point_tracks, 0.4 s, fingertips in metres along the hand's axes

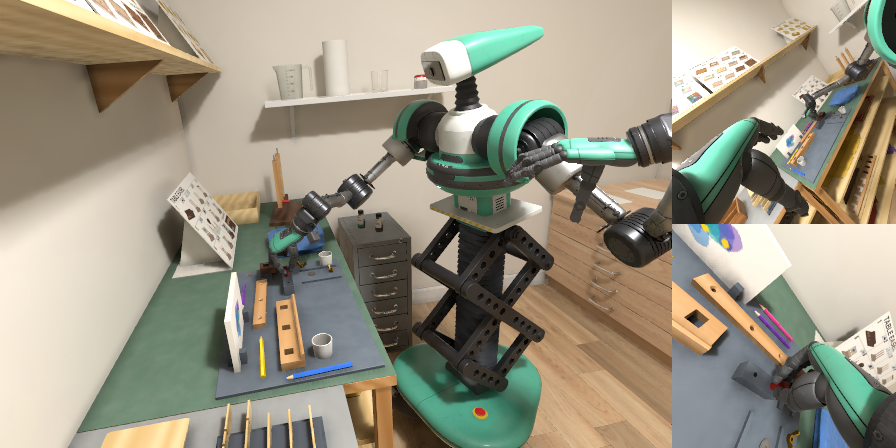R -144 128 1115, 5 80 60, -99 11 -8, 4, tips 15 37 125, 24 53 126, 6 58 126, -10 40 66, -22 39 60. L 349 -46 650, -36 76 53, 79 55 -25, 96, tips 15 12 123, 21 -106 124, 4 -106 125, -13 -107 122, -28 -104 102. Base. Camera 1315, -8 -94 -34
0: (279.8, 234.8, 1.044)
1: (289.3, 267.0, 1.116)
2: (281.1, 268.0, 1.114)
3 thumb: (0.015, 0.037, 0.125)
4 index: (0.024, 0.053, 0.126)
5 middle: (0.006, 0.058, 0.126)
6 ring: (-0.010, 0.040, 0.066)
7 little: (-0.022, 0.039, 0.060)
10: (593.9, 132.0, 0.586)
11: (575.3, 214.4, 0.635)
12: (511.2, 177.4, 0.665)
13 thumb: (0.015, 0.012, 0.123)
14 index: (0.021, -0.106, 0.124)
15 middle: (0.004, -0.106, 0.125)
16 ring: (-0.013, -0.107, 0.122)
17 little: (-0.028, -0.104, 0.102)
base: (0.000, 0.000, 0.000)

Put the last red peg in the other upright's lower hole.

0: (279.5, 233.5, 1.042)
1: (288.4, 265.9, 1.115)
2: (281.5, 266.7, 1.113)
3 thumb: (0.017, 0.053, 0.119)
4 index: (0.022, 0.045, 0.123)
5 middle: (0.006, 0.048, 0.121)
6 ring: (-0.010, 0.040, 0.061)
7 little: (-0.020, 0.039, 0.056)
10: (593.8, 131.9, 0.587)
11: (575.2, 214.3, 0.636)
12: (511.1, 177.3, 0.665)
